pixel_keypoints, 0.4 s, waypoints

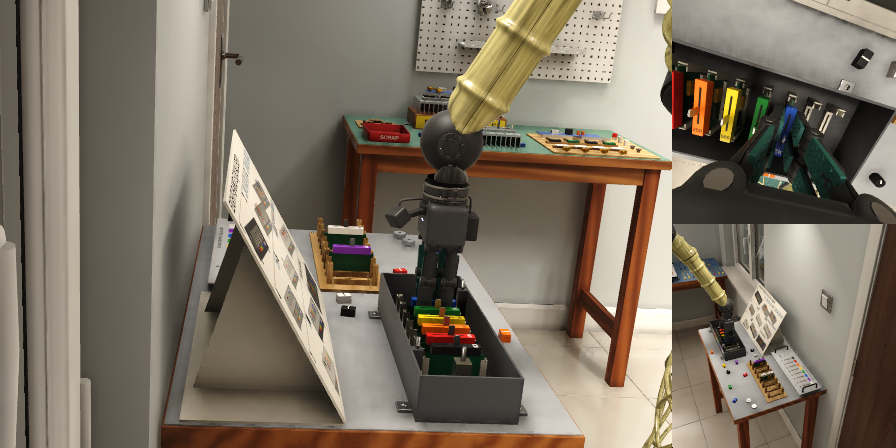R 140 107 1333, -8 96 28, -8 -28 96, 11. Camera 517, 7 -96 -28

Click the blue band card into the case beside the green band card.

R604504503596625507594618499
